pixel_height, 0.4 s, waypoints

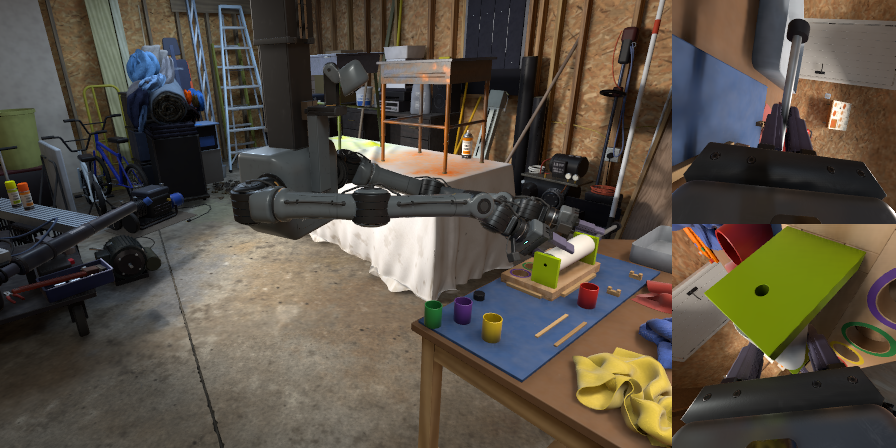R 597 515 1076, 86 51 -11, -38 76 52, 59. L 782 517 1215, 86 24 -45, 16 -96 -21, 11. Base. Camera 613, -1 35 94, 100 4 0

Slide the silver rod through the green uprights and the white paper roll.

R559253099500500499490 L592236097500500500489 B500500500
